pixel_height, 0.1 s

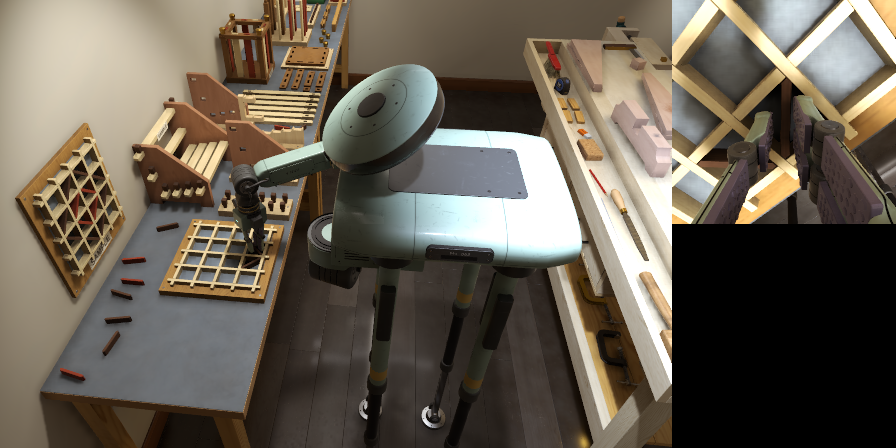R -261 1084 1086, -1 100 -2, 78 1 63, 17. Base. Camera 1133, -1 68 74, 100 1 0

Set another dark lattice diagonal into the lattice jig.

R246237067501489500501 B500500500
